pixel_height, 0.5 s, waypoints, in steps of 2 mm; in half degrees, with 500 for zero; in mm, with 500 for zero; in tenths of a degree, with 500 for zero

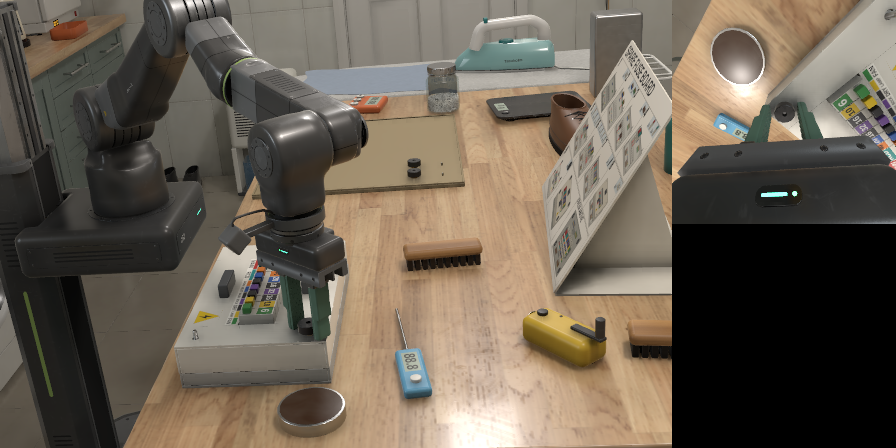R -84 524 959, 0 100 0, -70 0 71, 35. Base. Camera 1460, -4 38 92, 100 10 0

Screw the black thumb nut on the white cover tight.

R308322468500379500500 B500500500
